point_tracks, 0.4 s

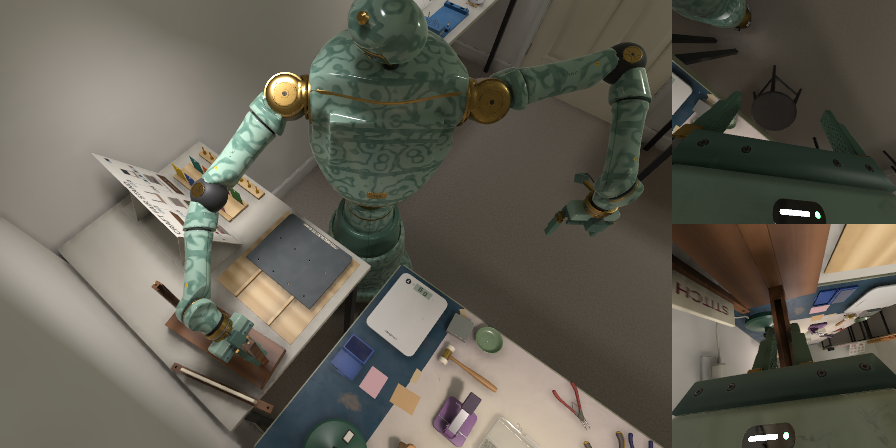R -202 346 1022, 63 66 41, 50 -75 43, 19. L 643 20 1073, 0 50 87, 100 2 -2, 110. Base. Camera 1156, 0 -50 -87
0: (223.2, 330.6, 0.973)
1: (253.1, 362.5, 1.014)
2: (262.0, 348.9, 1.031)
10: (595.0, 206.7, 0.969)
11: (593.9, 230.7, 1.071)
12: (546.0, 229.7, 1.074)
base: (0.000, 0.000, 0.000)

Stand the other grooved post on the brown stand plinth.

0: (223.9, 331.5, 0.988)
1: (255.8, 359.8, 1.032)
2: (260.3, 352.9, 1.041)
10: (594.9, 206.6, 0.969)
11: (593.9, 230.7, 1.071)
12: (545.9, 229.6, 1.074)
